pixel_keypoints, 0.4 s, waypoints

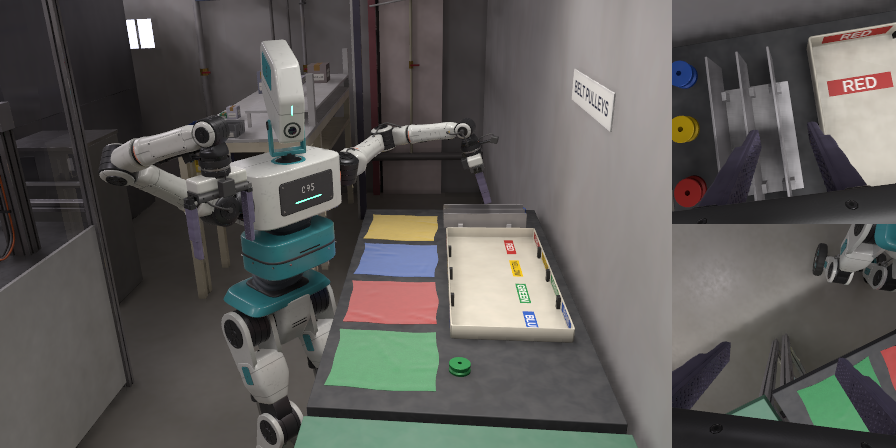R -252 45 1394, 5 93 36, 72 -28 64, 128. L 532 -96 2170, 35 89 29, -16 36 -92, 58. Base. Camera 844, -5 -93 -36

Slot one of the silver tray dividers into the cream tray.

R383453500 L638442516648491523647484510 B500500500
